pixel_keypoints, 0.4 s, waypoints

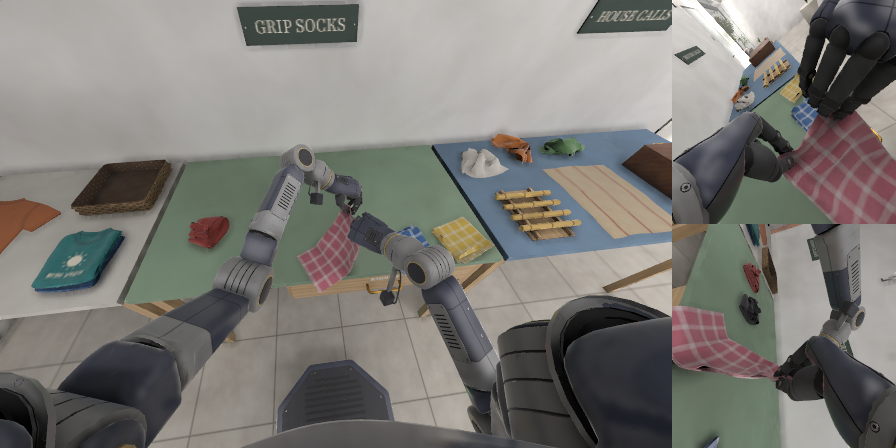R 70 24 622, 3 -9 100, -90 -43 -1, 0, tips 13 41 125, 22 51 126, 1 50 127, -13 47 122, -28 49 109. L 47 -43 700, 13 59 80, -98 22 0, 0, tips 15 -37 124, 21 -51 126, 9 -51 127, -12 -47 122, -28 -49 110. Base. Camera 1491, 0 -61 -79

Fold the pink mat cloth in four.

R513504447515499457508494457t506534483i497480491m504488493r500501500l500501500 L498418461500465467507463467t504467485i498520491m496513493r500500500l500500500 B500500500
